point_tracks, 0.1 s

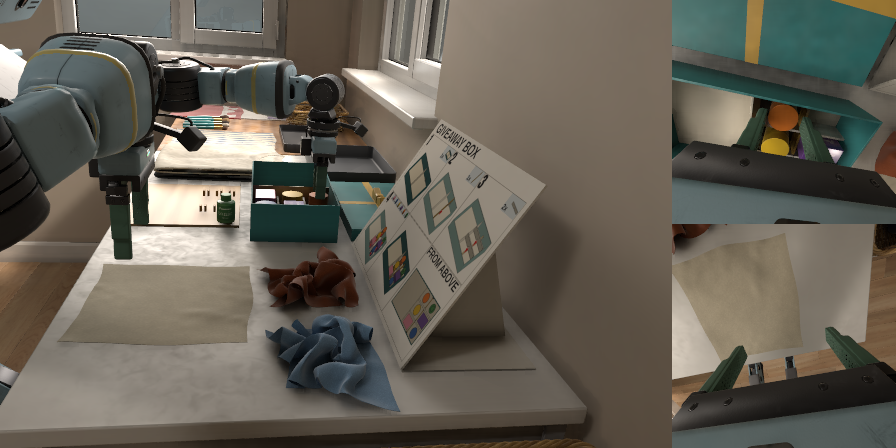R -269 10 753, -7 93 35, 14 36 -92, 110. L -37 -75 1233, -8 93 35, 12 36 -93, 47. Base. Camera 444, 7 -93 -35
0: (126.4, 141.4, 0.710)
1: (140.5, 213.5, 0.813)
2: (121.4, 250.3, 0.693)
10: (321.8, 133.8, 1.191)
11: (319.5, 193.2, 1.202)
12: (316.7, 183.9, 1.264)
base: (0.000, 0.000, 0.000)

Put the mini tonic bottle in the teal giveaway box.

0: (126.3, 141.3, 0.710)
1: (140.5, 213.4, 0.813)
2: (121.3, 250.2, 0.693)
10: (317.8, 122.1, 1.181)
11: (315.5, 182.1, 1.192)
12: (312.8, 173.2, 1.254)
